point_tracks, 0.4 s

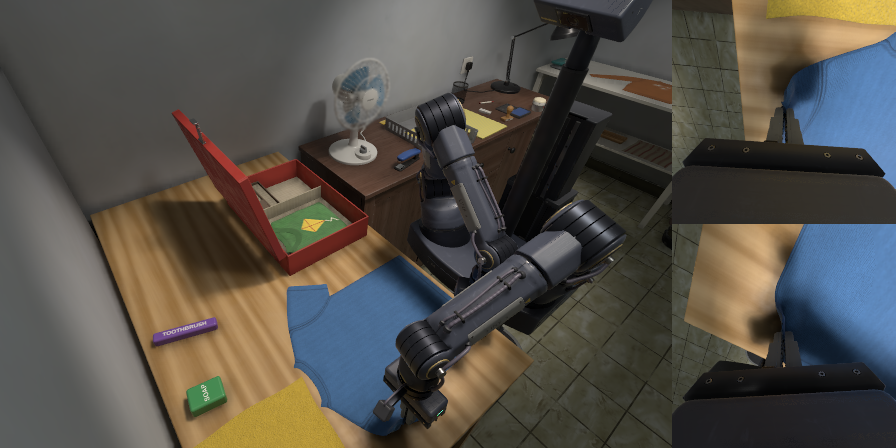R 333 243 906, -3 81 59, -95 -22 25, 3. L 142 373 714, 2 79 62, -60 -48 64, 3. Base. Camera 802, 2 -75 -66
0: (482.2, 286.8, 0.835)
1: (474.1, 322.1, 0.903)
2: (464.3, 319.4, 0.908)
10: (414.8, 382.2, 0.640)
11: (403.4, 409.1, 0.721)
12: (412.1, 418.9, 0.706)
base: (0.000, 0.000, 0.000)

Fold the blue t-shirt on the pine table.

0: (479.1, 277.9, 0.840)
1: (471.6, 316.9, 0.899)
2: (463.2, 313.7, 0.908)
10: (403.9, 359.6, 0.639)
11: (396.8, 392.7, 0.715)
12: (404.6, 400.8, 0.701)
